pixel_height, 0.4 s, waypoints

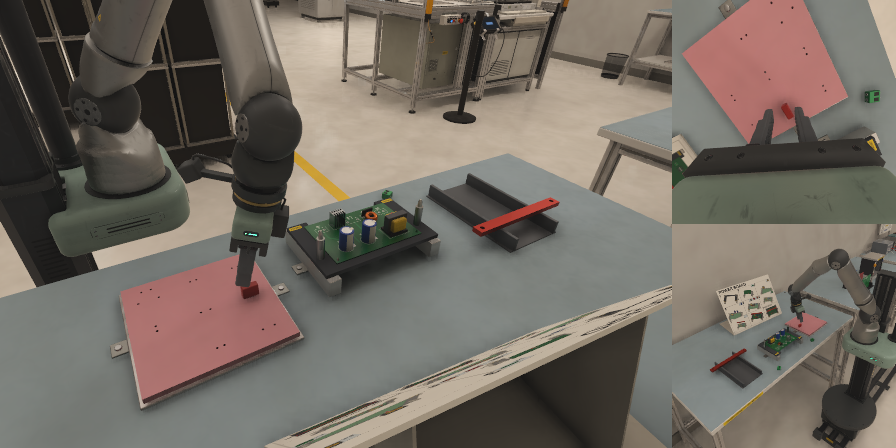R -125 388 444, -23 97 -2, -8 0 100, 30. Base. Camera 460, 1 56 83, 100 -2 0

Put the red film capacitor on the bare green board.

R245266072507448474500 B500500500
